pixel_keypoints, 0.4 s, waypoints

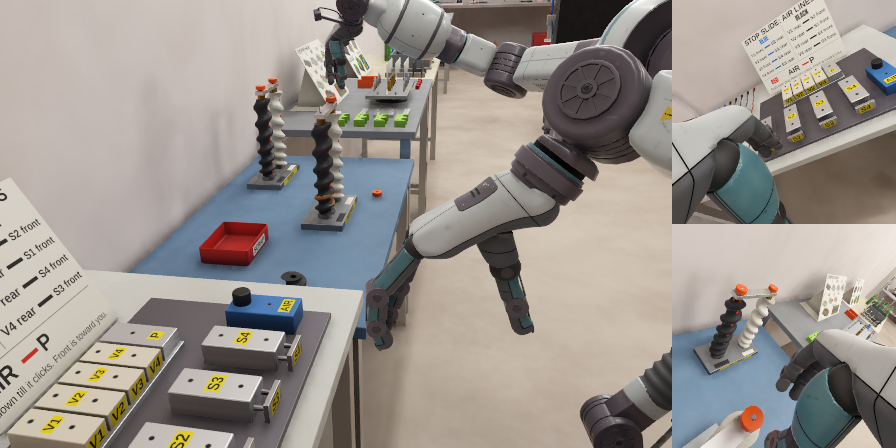R 6 -410 1641, 3 92 40, -24 -38 89, 50, tips 21 23 153, 34 93 154, 9 93 155. L 120 101 595, 4 92 40, 100 -3 -2, 119, tips 22 14 152, 30 -130 154, 6 -130 154. Base. Camera 664, -4 -92 -40

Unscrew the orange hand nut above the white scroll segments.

R490229494494298494490292495t500500500i500499500 L620484498681641500547647499 B500500500
